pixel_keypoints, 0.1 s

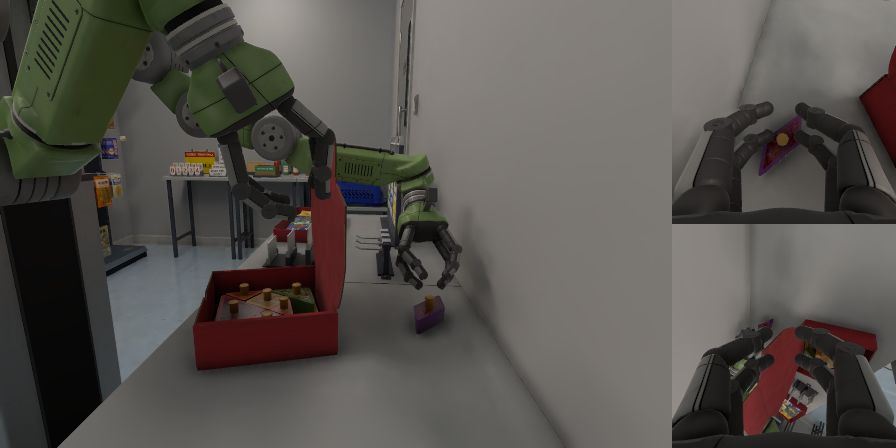R -38 -33 387, 43 76 48, -85 52 -5, 24, tips 18 -20 146, 18 20 147, -18 20 147, -18 -20 146. L 168 93 638, 1 81 -59, -100 0 -2, 23, tips 18 20 147, 18 -20 147, -18 -20 146, -18 20 146. Base. Camera 1083, 1 -97 -23

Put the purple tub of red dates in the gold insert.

R399293500482433500443469499t500500500i500500499m500500501r500500500 L584497500582578500606578500t500500500i500500500m500500500r500500500
